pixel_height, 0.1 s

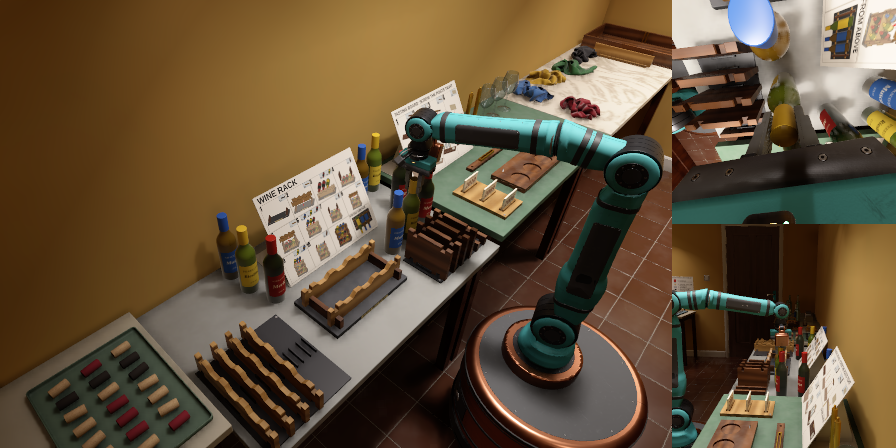R 263 884 1262, 0 100 0, -80 0 60, 29. Base. Camera 1085, 1 64 77, 100 -1 0

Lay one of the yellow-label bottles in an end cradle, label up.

R413184209500500500471 B500500500
